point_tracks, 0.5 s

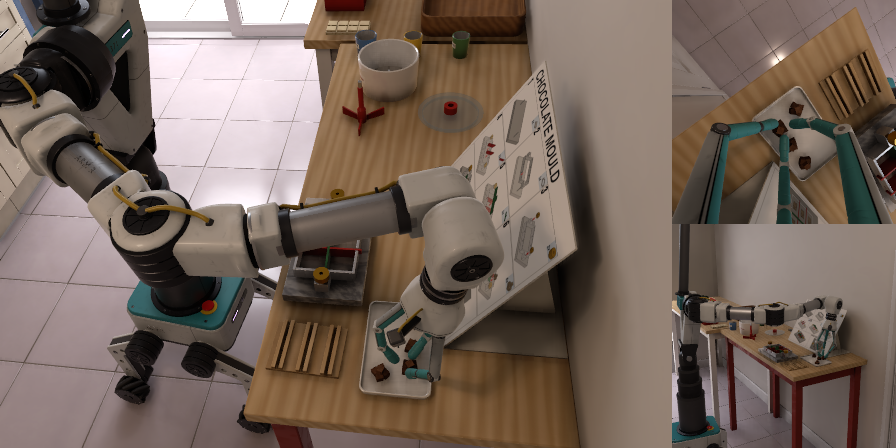R 106 207 890, -13 64 76, -28 -76 59, 20, tips 0 -17 200, 14 8 199, -14 8 199. Base. Camera 847, -8 -67 -74
0: (424.8, 319.3, 0.798)
1: (409.9, 371.9, 0.878)
2: (400.8, 348.3, 0.901)
3: (0.000, -0.017, 0.200)
4: (0.014, 0.008, 0.199)
5: (-0.014, 0.008, 0.199)
base: (0.000, 0.000, 0.000)

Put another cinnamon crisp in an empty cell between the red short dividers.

0: (374.4, 243.4, 0.852)
1: (364.6, 298.5, 0.932)
2: (357.2, 280.4, 0.953)
3: (0.000, -0.015, 0.200)
4: (0.013, 0.007, 0.199)
5: (-0.011, 0.006, 0.199)
